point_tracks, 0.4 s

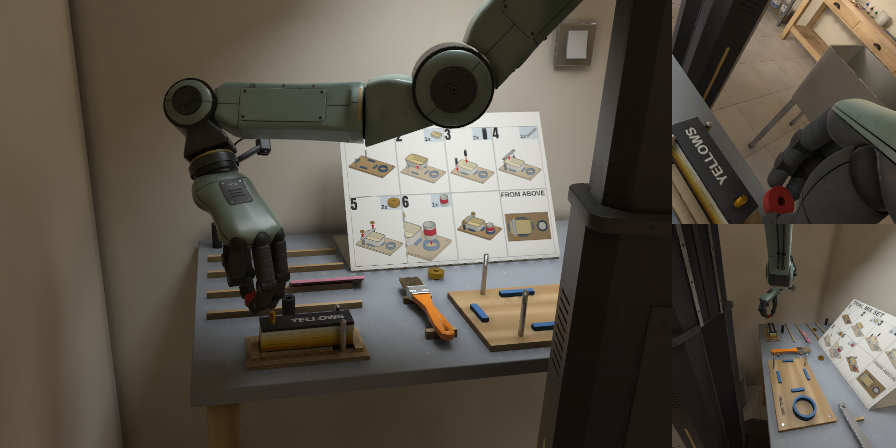R -107 93 843, -1 94 33, 57 28 -77, 22, tips 19 34 149, 30 76 150, 8 76 150, -13 52 68. Base. Camera 472, 1 -94 -33
0: (252.2, 207.4, 0.803)
1: (247.8, 286.7, 0.860)
2: (262.6, 298.2, 0.827)
3: (0.019, 0.034, 0.149)
4: (0.030, 0.076, 0.150)
5: (0.008, 0.076, 0.150)
6: (-0.013, 0.052, 0.068)
base: (0.000, 0.000, 0.000)

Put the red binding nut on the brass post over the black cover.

0: (260.8, 208.8, 0.812)
1: (258.4, 289.2, 0.862)
2: (268.2, 296.6, 0.841)
3: (0.019, 0.044, 0.147)
4: (0.030, 0.072, 0.149)
5: (0.007, 0.071, 0.148)
6: (-0.013, 0.051, 0.068)
